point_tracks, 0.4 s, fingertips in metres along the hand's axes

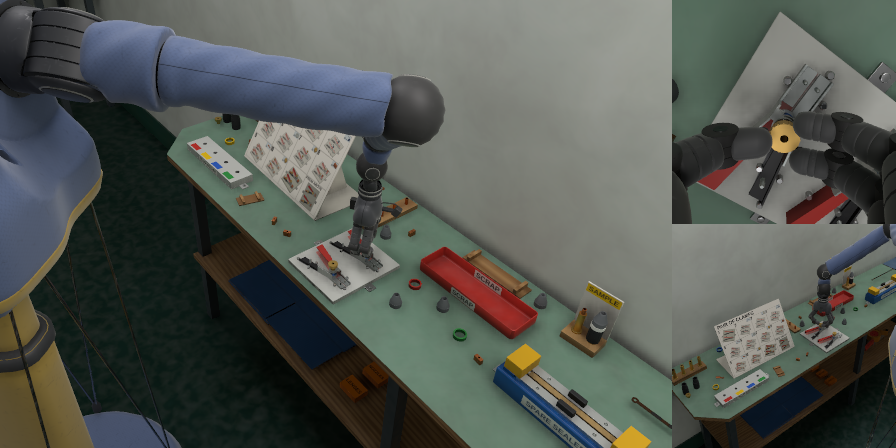R 81 63 1700, -2 78 63, -35 58 -73, 14, tips 0 -20 158, 15 16 160, -15 15 160. Base. Camera 1163, 2 -78 -63
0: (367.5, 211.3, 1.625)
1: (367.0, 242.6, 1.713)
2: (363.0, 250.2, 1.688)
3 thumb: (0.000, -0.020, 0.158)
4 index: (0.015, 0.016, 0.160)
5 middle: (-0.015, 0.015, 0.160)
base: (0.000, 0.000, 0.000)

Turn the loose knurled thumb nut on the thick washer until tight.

0: (367.7, 211.6, 1.625)
1: (368.6, 245.7, 1.704)
2: (362.1, 247.7, 1.696)
3 thumb: (0.000, -0.016, 0.158)
4 index: (0.015, 0.011, 0.158)
5 middle: (-0.015, 0.012, 0.158)
